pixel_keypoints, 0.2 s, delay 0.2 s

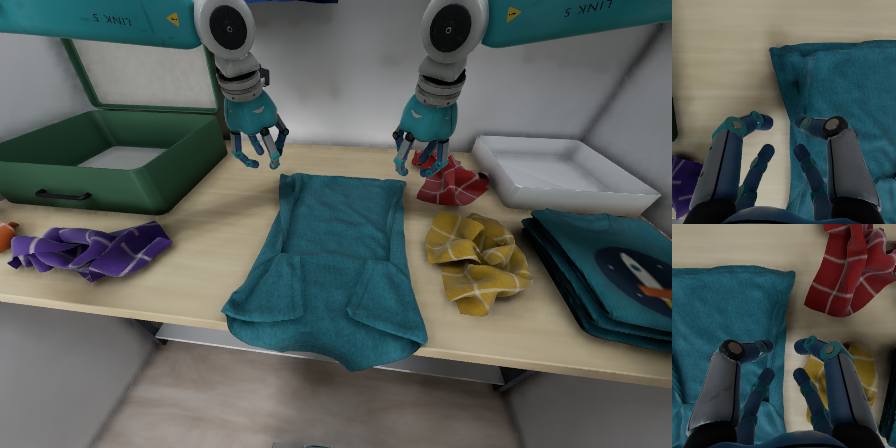R 145 -113 446, 3 54 84, 62 65 -44, 36, tips 0 -25 123, 24 0 123, 0 24 123, -25 0 123. L -137 -133 472, 2 55 84, 78 -53 33, 36, tips 0 25 124, 25 0 123, 0 -25 123, -25 0 123. Base. Head 5 42. Camera 1146, 0 -74 -67

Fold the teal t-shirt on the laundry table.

R595327520564404518588430513t500501500i500500500m500500500r500500500 L411318518442397512419413516i500500500m500500500r500500500 B500500500 E500499
